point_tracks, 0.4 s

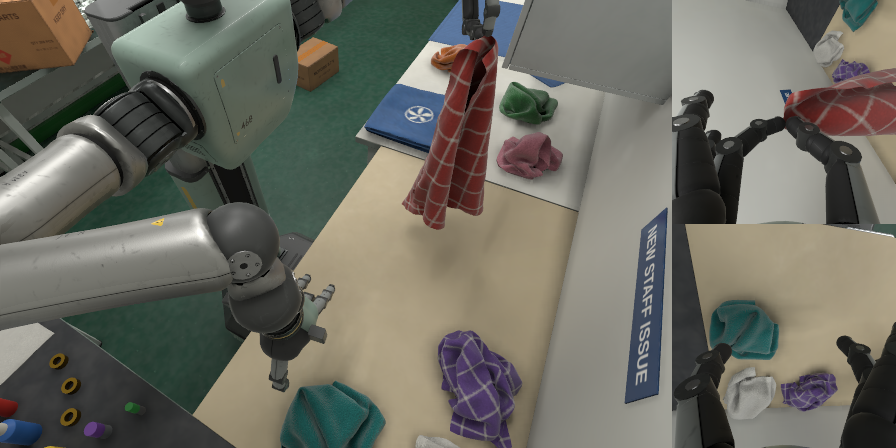R -62 192 587, 6 49 87, 32 -83 45, 112, tips 0 -66 145, 23 102 129, 0 64 147, -23 98 133. L 209 -273 500, 6 98 -18, 2 18 98, 0, tips 0 11 144, 23 -77 145, 0 -6 144, -23 -77 145. Base. Camera 1592, -4 -59 -81
0: (283.9, 321.7, 0.483)
1: (281.6, 382.3, 0.557)
2: (311.3, 302.7, 0.617)
3: (0.000, -0.066, 0.145)
4: (0.023, 0.102, 0.129)
5: (0.000, 0.064, 0.147)
6: (-0.023, 0.098, 0.133)
10: (472.9, -45.0, 0.522)
11: (481.6, 32.8, 0.510)
12: (487.3, 22.5, 0.490)
13: (0.000, 0.011, 0.144)
14: (0.023, -0.077, 0.145)
15: (0.000, -0.006, 0.144)
16: (-0.023, -0.077, 0.145)
base: (0.000, 0.000, 0.000)

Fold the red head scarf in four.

0: (297.6, 340.2, 0.467)
1: (294.2, 372.1, 0.567)
2: (329.9, 313.4, 0.592)
3: (0.000, -0.055, 0.145)
4: (0.023, 0.103, 0.129)
5: (0.000, 0.047, 0.146)
6: (-0.023, 0.102, 0.130)
10: (478.0, -38.4, 0.506)
11: (492.2, 41.3, 0.494)
12: (498.9, 31.0, 0.474)
13: (0.000, 0.002, 0.140)
14: (0.023, -0.077, 0.146)
15: (0.000, 0.005, 0.139)
